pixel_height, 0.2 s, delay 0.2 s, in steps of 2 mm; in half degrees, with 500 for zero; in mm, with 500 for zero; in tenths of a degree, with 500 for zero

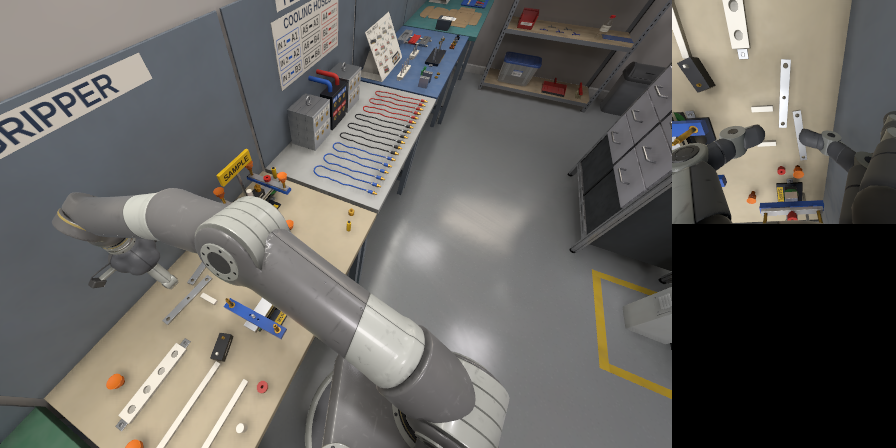R -493 696 330, -1 100 1, -85 -1 53, 41, tips 0 -36 160, 30 125 157, 0 29 160, -30 125 157. Base. Camera 1725, 0 80 59, 100 0 0

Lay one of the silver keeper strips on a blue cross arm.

R178290461500499501491t500503498i500501500m500499501r500500501 B500500500
